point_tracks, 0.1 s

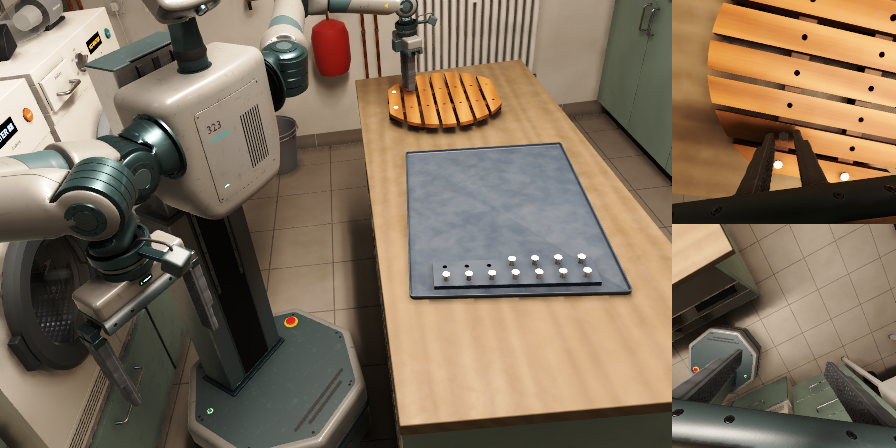R -220 177 720, 12 79 61, -56 56 -62, 128. L 238 -455 1756, 12 79 60, 30 55 -78, 28. Base. Camera 791, -12 -79 -60
0: (140.6, 291.3, 0.647)
1: (209.5, 317.9, 0.766)
2: (127.2, 396.5, 0.675)
10: (406.2, 47.8, 1.684)
11: (410.8, 86.5, 1.737)
12: (404.8, 81.5, 1.775)
base: (0.000, 0.000, 0.000)

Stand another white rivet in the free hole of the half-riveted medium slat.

0: (140.4, 291.4, 0.647)
1: (209.4, 317.9, 0.765)
2: (127.1, 396.6, 0.674)
10: (408.6, 42.7, 1.642)
11: (413.2, 82.5, 1.695)
12: (407.0, 77.4, 1.733)
base: (0.000, 0.000, -0.001)
